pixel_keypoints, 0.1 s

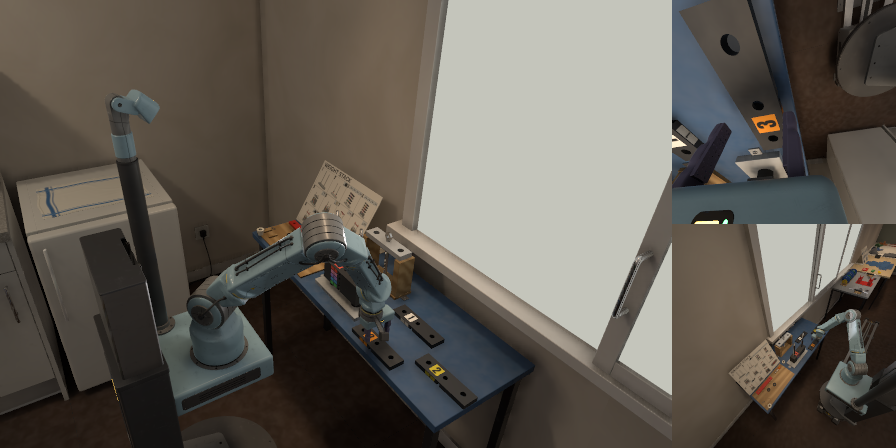R 102 349 1492, -4 86 51, -84 25 -48, 64. Base. Camera 1108, 3 -86 -50

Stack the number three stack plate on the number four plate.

R535622500542659499521674499 B500500500
